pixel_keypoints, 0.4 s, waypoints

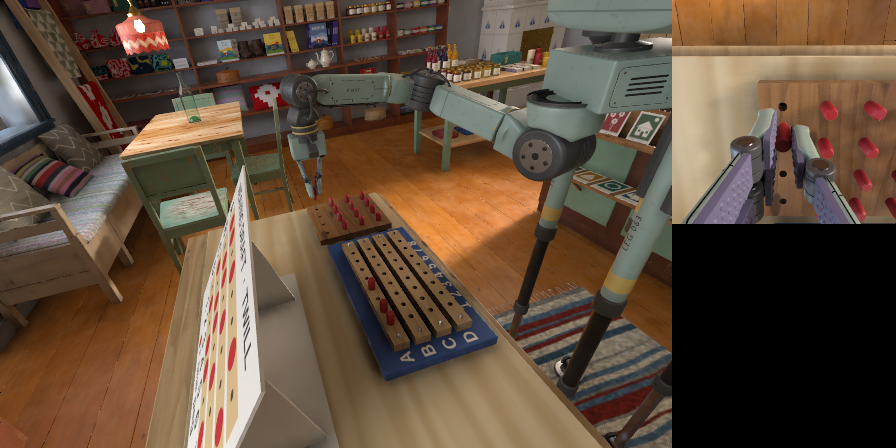R -59 -96 855, 11 84 54, 96 -23 17, 10. Base. Camera 472, -11 -83 -54

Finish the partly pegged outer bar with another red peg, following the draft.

R479383402482455411490452409
